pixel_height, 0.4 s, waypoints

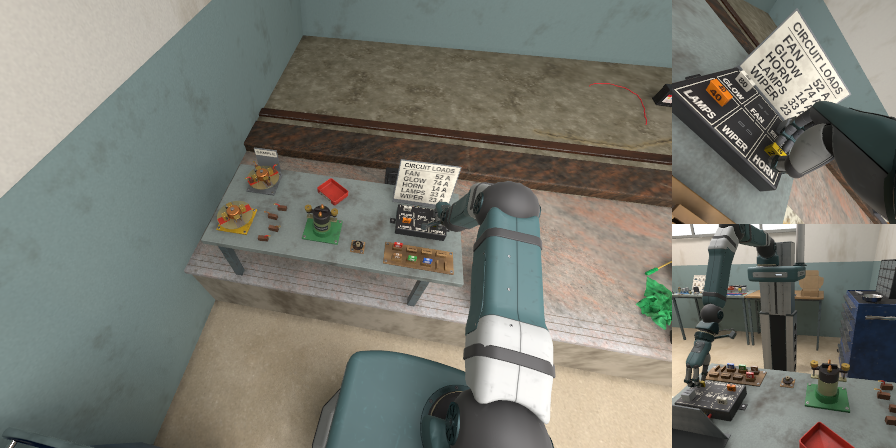R 381 911 632, 13 99 5, 14 -6 99, 18, tips 15 30 124, 21 63 125, 4 63 126. Base. Camera 974, 0 82 57, 100 0 0

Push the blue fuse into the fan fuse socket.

R438226094501502502499t500500500i500500500m500500500 B500500500
